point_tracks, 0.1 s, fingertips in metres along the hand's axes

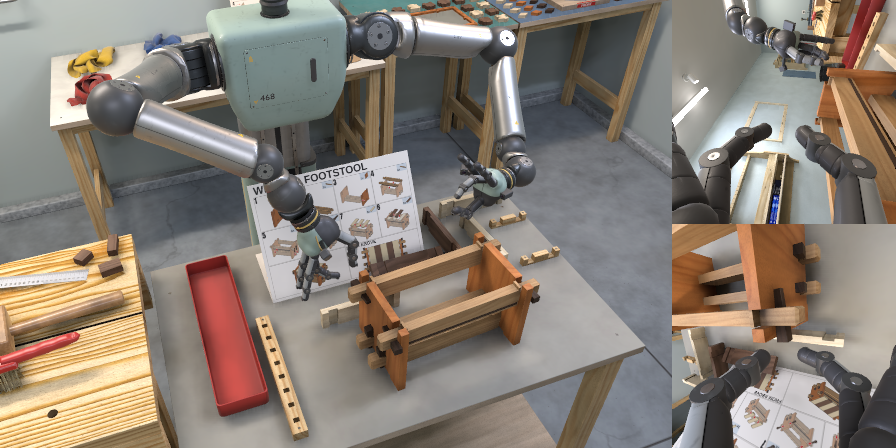R 15 95 1337, 49 67 57, -82 57 3, 27, tips 0 -23 145, 23 103 129, 0 21 147, -23 103 129. L 280 -50 1394, -76 34 -55, -4 82 57, 23, tips 0 21 145, 23 -102 129, 0 -20 147, -23 -103 129. Base. Camera 1995, -3 -76 -65
0: (314.3, 230.1, 1.270)
1: (350.8, 260.2, 1.337)
2: (333.2, 272.5, 1.338)
3 thumb: (0.000, -0.023, 0.145)
4 index: (0.023, 0.103, 0.129)
5 middle: (0.000, 0.021, 0.147)
6 ring: (-0.023, 0.103, 0.129)
10: (490.7, 184.7, 1.460)
11: (456.4, 209.0, 1.406)
12: (459.4, 193.0, 1.382)
13 thumb: (0.000, 0.021, 0.145)
14 index: (0.023, -0.102, 0.129)
15 middle: (0.000, -0.020, 0.147)
16 ring: (-0.023, -0.103, 0.129)
base: (0.000, 0.000, 0.000)

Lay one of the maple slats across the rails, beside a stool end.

0: (306.4, 236.9, 1.273)
1: (343.0, 266.7, 1.340)
2: (324.4, 274.8, 1.352)
4 index: (0.023, 0.102, 0.129)
5 middle: (0.000, 0.022, 0.146)
6 ring: (-0.023, 0.103, 0.130)
10: (490.7, 184.8, 1.460)
11: (456.4, 209.1, 1.407)
12: (459.4, 193.2, 1.382)
14 index: (0.023, -0.103, 0.129)
16 ring: (-0.023, -0.103, 0.130)
